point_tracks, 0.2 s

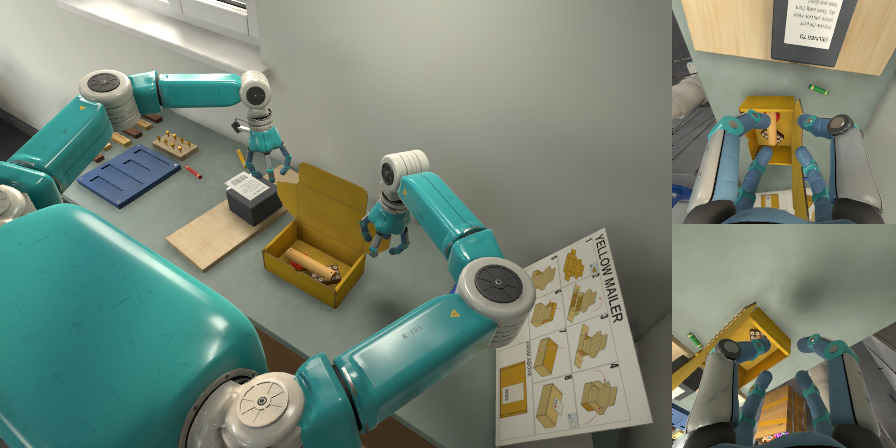R 98 43 903, -12 65 75, -50 62 -61, 43, tips 0 -29 123, 28 0 123, 0 28 123, -28 0 123. L -165 -131 1047, 7 77 63, -20 -61 77, 43, tips 0 29 123, 28 0 123, 0 -28 123, -28 0 124. Base. Camera 1699, 3 -69 -72
0: (392.2, 205.1, 0.813)
1: (386.2, 233.3, 0.922)
2: (373.5, 252.1, 0.884)
3: (0.000, -0.029, 0.123)
4: (0.028, 0.000, 0.123)
5: (0.000, 0.028, 0.123)
6: (-0.028, 0.000, 0.123)
10: (261.4, 127.8, 0.972)
11: (268.9, 165.1, 1.072)
12: (271.0, 178.0, 1.023)
13: (0.000, 0.029, 0.123)
14: (0.028, 0.000, 0.123)
15: (0.000, -0.028, 0.123)
16: (-0.028, 0.000, 0.124)
base: (0.000, 0.000, 0.000)

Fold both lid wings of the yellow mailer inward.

0: (400.3, 190.0, 0.834)
1: (386.6, 217.3, 0.945)
2: (384.6, 238.5, 0.903)
3: (0.000, -0.029, 0.124)
4: (0.029, 0.000, 0.124)
5: (0.000, 0.029, 0.123)
6: (-0.029, 0.000, 0.123)
10: (265.1, 125.6, 0.982)
11: (272.3, 163.0, 1.081)
12: (274.6, 175.6, 1.031)
14: (0.029, 0.000, 0.123)
15: (0.000, -0.028, 0.124)
